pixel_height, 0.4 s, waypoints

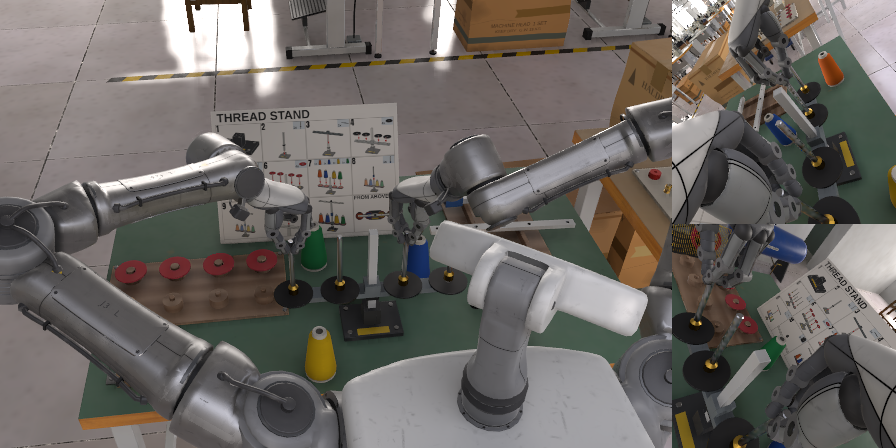R 125 804 933, 1 100 0, -68 1 74, 0, tips 18 45 134, 27 59 135, 7 59 134, -11 46 61. L -90 804 909, -1 100 0, -91 -1 -42, 0, tips 17 -42 133, 25 -56 134, 6 -59 135, -11 -46 61. Base. Camera 1028, -1 64 77, 100 1 0

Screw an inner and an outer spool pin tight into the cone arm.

R406235225502605501500t501510496i498494498m500497498r499501499 L289243225498606499501t498492498i499503499m500505497r500500500 B500500500
